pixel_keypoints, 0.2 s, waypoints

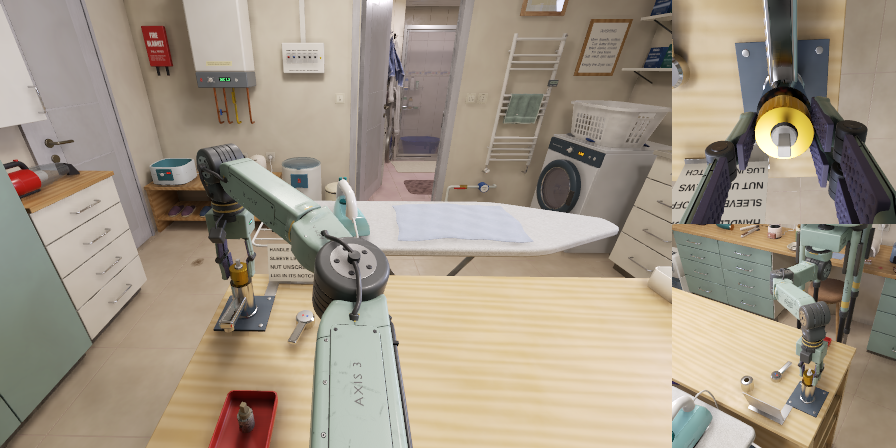R -222 102 709, 0 89 45, -100 -3 6, 41. Camera 546, 0 -89 -45

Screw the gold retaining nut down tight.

R395495500411570485395560515
